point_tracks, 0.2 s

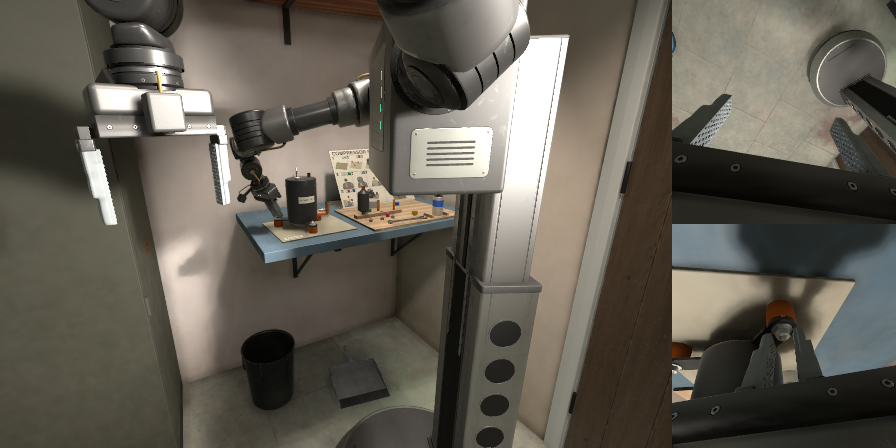R -227 -40 1209, 33 75 57, -73 -18 66, 22. L -189 -25 359, 2 96 29, 74 -21 64, 110. Base. Camera 356, -3 -96 -28
0: (261.7, 187.4, 1.140)
1: (279.4, 213.6, 1.195)
2: (272.9, 211.9, 1.222)
10: (149.7, 88.4, 0.324)
11: (224.7, 193.0, 0.401)
12: (101.3, 212.4, 0.317)
base: (0.000, 0.000, 0.000)

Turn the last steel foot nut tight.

0: (262.4, 187.7, 1.139)
1: (278.0, 213.4, 1.203)
2: (274.6, 212.6, 1.216)
10: (150.2, 88.3, 0.325)
11: (224.9, 192.7, 0.402)
12: (101.8, 211.9, 0.318)
